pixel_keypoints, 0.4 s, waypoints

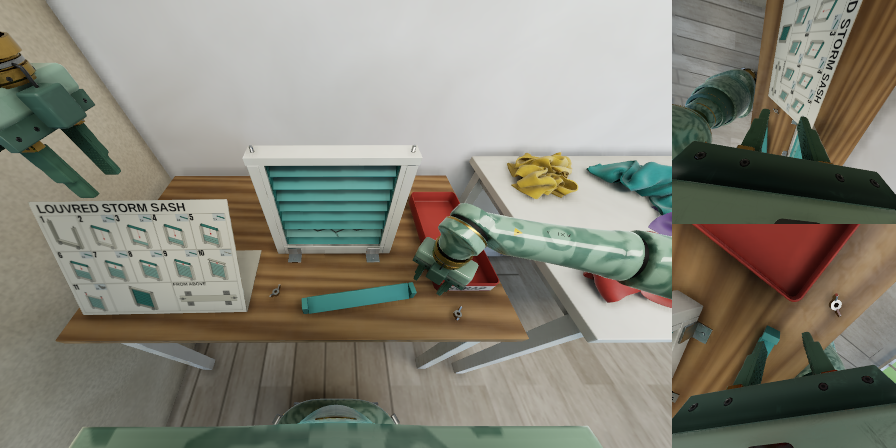R 228 143 548, 0 64 77, 77 49 -41, 50. L -335 -65 313, 0 64 77, -1 -77 64, 40. Base. Head 0 50. Camera 1320, 0 -64 -77

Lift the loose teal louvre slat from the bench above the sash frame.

R600543516577563526591600501 L161284503274410502246450502 B500500500 E501500
